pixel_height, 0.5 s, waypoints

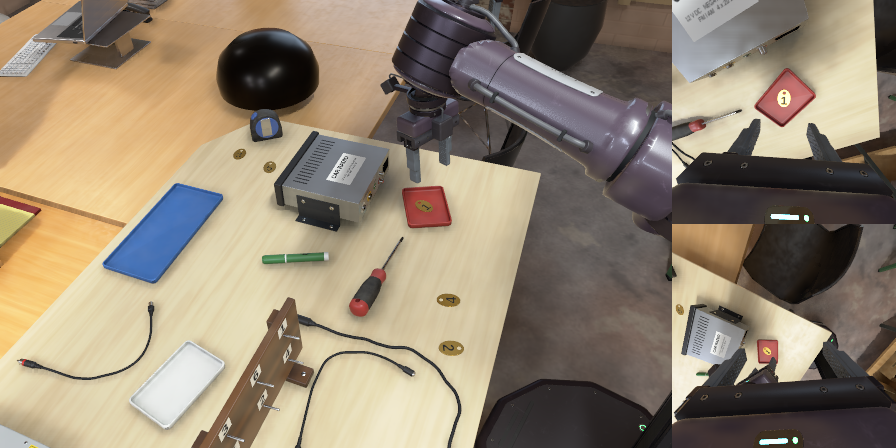R 199 497 988, 0 100 0, 99 0 15, 110. L 143 678 836, 9 99 -11, 78 0 63, 66. Camera 785, -3 70 71, 100 5 0

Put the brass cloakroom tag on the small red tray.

R456035288 L429163114500500500500
